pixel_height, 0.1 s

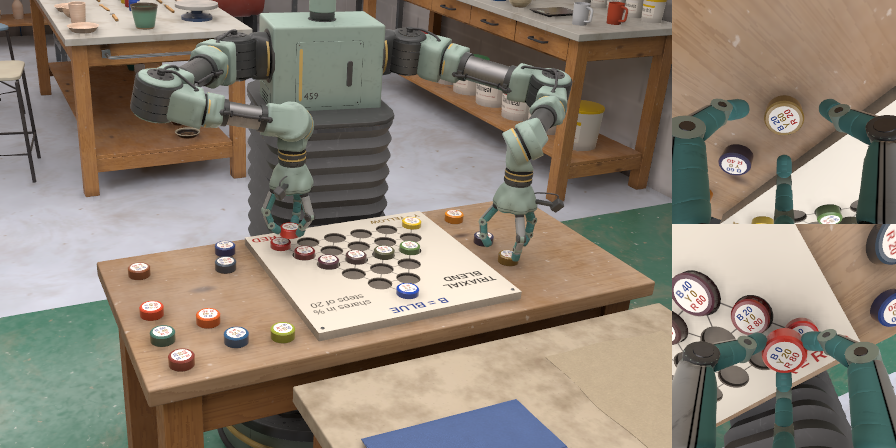R -71 784 1676, 0 100 0, -73 0 69, 40, tips 0 -28 145, 25 14 145, -24 14 145. L 413 812 1679, 0 100 0, 11 0 -99, 78, tips 0 47 146, 41 -24 146, -41 -23 146. Base. Camera 853, 2 42 91, 100 -4 0

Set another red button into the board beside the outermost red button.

R304225059500537499485t500512495i485490493m516492494 L508244041500500500501t500500500i500501500m500500500 B500500500
